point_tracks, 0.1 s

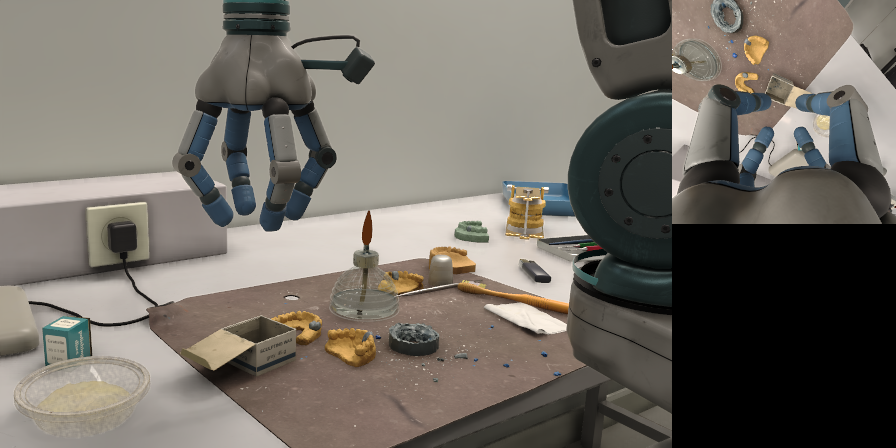R -75 -16 668, -2 97 24, -89 9 -44, 50, tips 0 -36 156, 34 0 155, 0 34 155, -34 0 155. Camera 311, 2 -97 -24
0: (255.9, 77.7, 0.640)
1: (290.6, 203.7, 0.684)
2: (220.9, 209.4, 0.653)
3: (0.000, -0.036, 0.156)
4: (0.034, 0.000, 0.155)
5: (0.000, 0.034, 0.155)
6: (-0.034, 0.000, 0.155)

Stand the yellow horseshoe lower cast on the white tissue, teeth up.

0: (268.9, 93.4, 0.664)
1: (308.3, 213.7, 0.710)
2: (227.7, 220.6, 0.674)
3: (0.000, -0.042, 0.157)
4: (0.042, 0.000, 0.158)
5: (0.000, 0.042, 0.158)
6: (-0.042, 0.000, 0.158)
